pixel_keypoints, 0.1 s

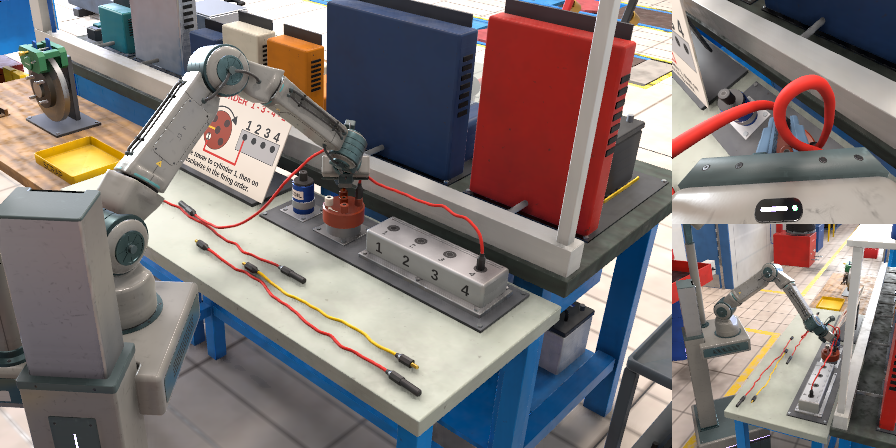R 20 -109 1907, -3 25 97, 100 1 3, 17. Base. Camera 983, 1 -87 -49

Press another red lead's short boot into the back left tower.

R509415503502438503510438503 B500500500
